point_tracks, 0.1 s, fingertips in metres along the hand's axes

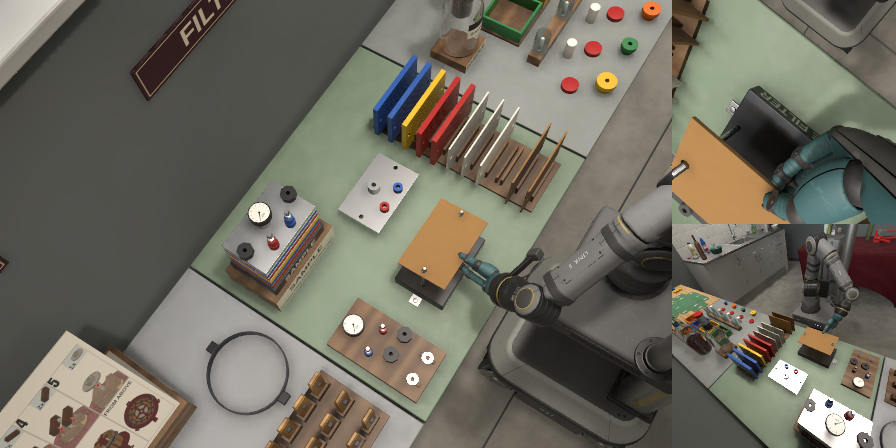R 253 67 1368, -68 -58 45, 22 42 88, 0, tips 14 36 103, 18 48 105, 3 48 105. Base. Camera 2215, -8 -38 -92
0: (509.8, 294.4, 1.315)
1: (461.7, 254.9, 1.360)
2: (462.3, 258.7, 1.377)
3 thumb: (0.014, 0.036, 0.103)
4 index: (0.018, 0.048, 0.105)
5 middle: (0.003, 0.048, 0.105)
base: (0.000, 0.000, 0.000)

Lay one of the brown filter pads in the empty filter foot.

0: (506.5, 299.3, 1.347)
1: (459.5, 261.8, 1.398)
2: (460.5, 265.6, 1.415)
3 thumb: (0.015, 0.047, 0.099)
4 index: (0.017, 0.040, 0.102)
5 middle: (0.003, 0.044, 0.104)
